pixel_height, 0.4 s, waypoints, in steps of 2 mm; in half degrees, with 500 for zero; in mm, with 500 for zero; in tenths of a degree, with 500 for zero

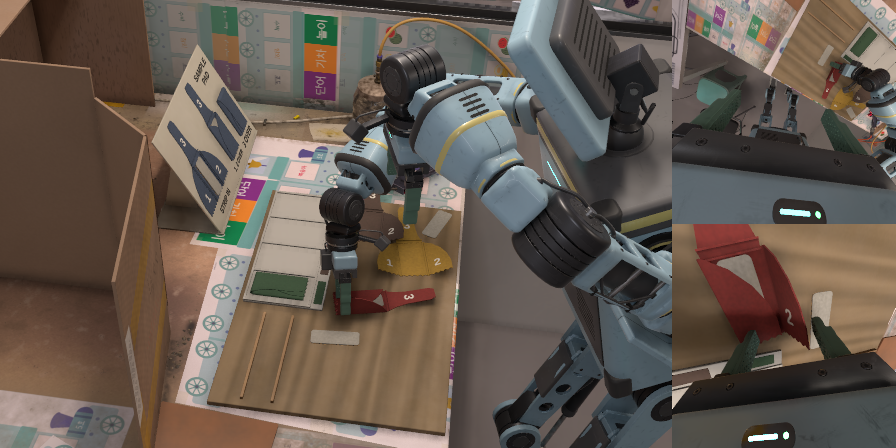R 53 1446 1433, 4 93 -36, 11 -36 -93, 73. L 125 925 1154, 0 100 0, -16 0 99, 110. Base. Camera 2251, 2 65 76, 100 -3 0

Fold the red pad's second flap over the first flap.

R343305394528499502491 L400190663500500500500 B500500500
